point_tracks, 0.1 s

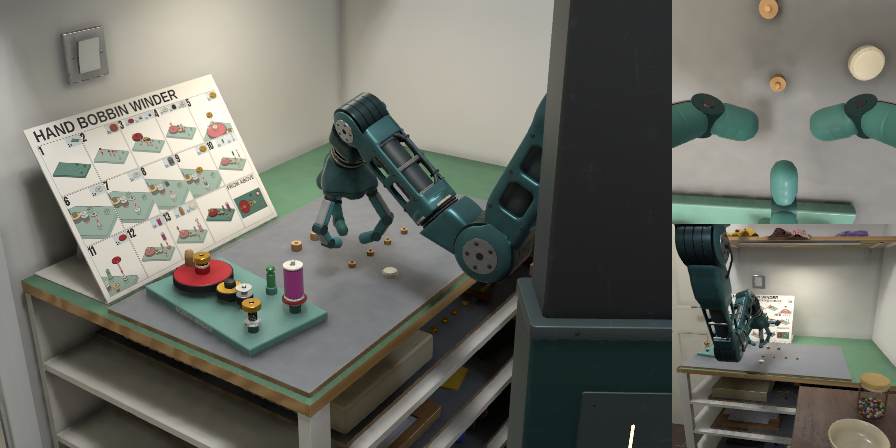R 20 30 1419, 2 91 42, 31 39 -87, 36, tips 0 -26 136, 23 13 136, -23 13 136. Base. Camera 664, -2 -91 -40
0: (346.0, 173.3, 1.369)
1: (341.6, 234.3, 1.443)
2: (352.5, 248.2, 1.394)
3: (0.000, -0.026, 0.136)
4: (0.023, 0.013, 0.136)
5: (-0.023, 0.013, 0.136)
base: (0.000, 0.000, 0.000)

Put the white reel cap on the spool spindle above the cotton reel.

0: (375.1, 178.9, 1.362)
1: (370.4, 240.2, 1.436)
2: (380.3, 254.5, 1.386)
4: (0.023, 0.014, 0.135)
